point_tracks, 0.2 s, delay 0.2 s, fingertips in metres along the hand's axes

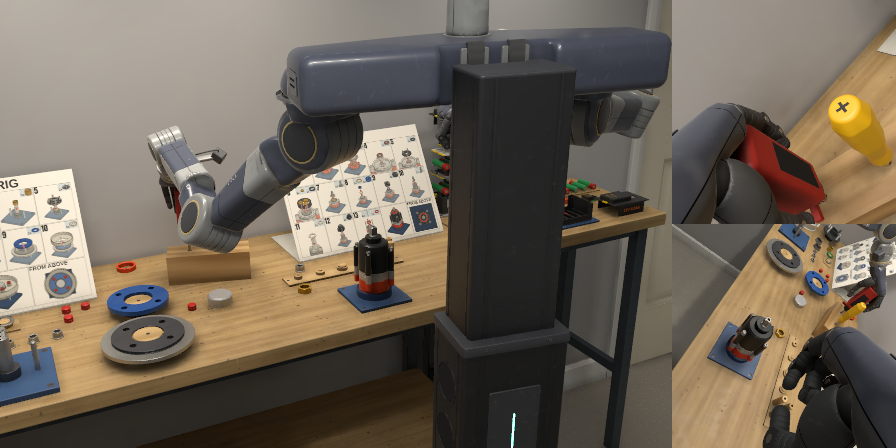R 266 -161 1635, 3 94 35, -94 15 -31, 7, tips 18 31 106, 18 63 108, 6 44 74, -10 40 66, -21 39 59. L -339 -18 1724, 2 91 41, 14 40 -91, 62, tips 15 -8 124, 21 -85 126, 4 -85 125, -12 -86 122, -28 -88 109. Base. Camera 743, -2 -93 -36
0: (458.3, 94.1, 1.594)
1: (462.5, 148.3, 1.639)
2: (451.4, 149.8, 1.631)
3 thumb: (0.018, 0.031, 0.106)
4 index: (0.018, 0.063, 0.108)
5 middle: (0.006, 0.044, 0.074)
6 ring: (-0.010, 0.040, 0.066)
7 little: (-0.021, 0.039, 0.059)
10: (181.6, 165.7, 1.675)
11: (186.5, 222.1, 1.687)
12: (187.9, 208.2, 1.761)
13 thumb: (0.015, -0.008, 0.124)
14 index: (0.021, -0.085, 0.126)
15 middle: (0.004, -0.085, 0.125)
16 ring: (-0.012, -0.086, 0.122)
17 little: (-0.028, -0.088, 0.109)
base: (0.000, 0.000, 0.000)

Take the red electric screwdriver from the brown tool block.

0: (458.2, 94.1, 1.594)
1: (462.4, 148.3, 1.639)
2: (451.4, 149.8, 1.631)
3 thumb: (0.018, 0.030, 0.107)
4 index: (0.018, 0.062, 0.108)
5 middle: (0.006, 0.043, 0.074)
10: (181.6, 166.0, 1.675)
11: (186.5, 221.8, 1.691)
12: (187.9, 209.0, 1.758)
13 thumb: (0.015, -0.013, 0.124)
14 index: (0.021, -0.082, 0.126)
15 middle: (0.004, -0.080, 0.125)
16 ring: (-0.012, -0.082, 0.122)
17 little: (-0.028, -0.083, 0.109)
